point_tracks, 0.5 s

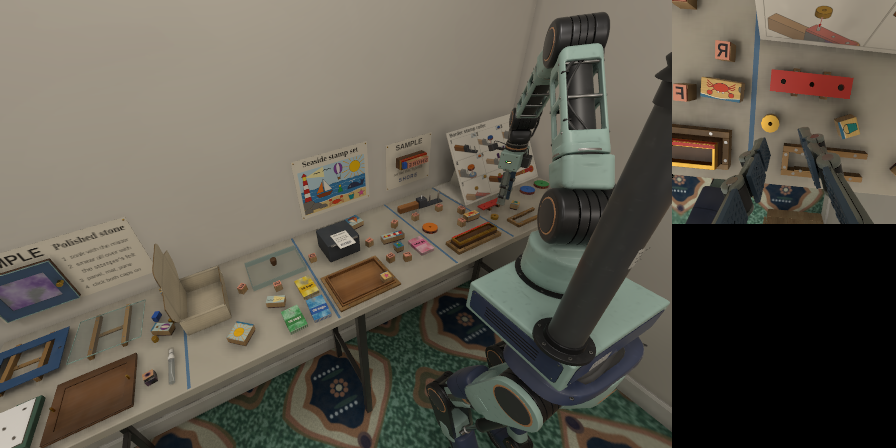R 612 -101 1114, 10 82 57, 68 -47 56, 38. Base. Camera 1519, -11 -81 -58
0: (510.6, 164.9, 1.046)
1: (500.1, 198.8, 1.098)
2: (506.1, 192.1, 1.130)
base: (0.000, 0.000, 0.000)

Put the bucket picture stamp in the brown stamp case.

0: (524.8, 162.9, 1.094)
1: (514.5, 195.5, 1.146)
2: (519.0, 188.8, 1.180)
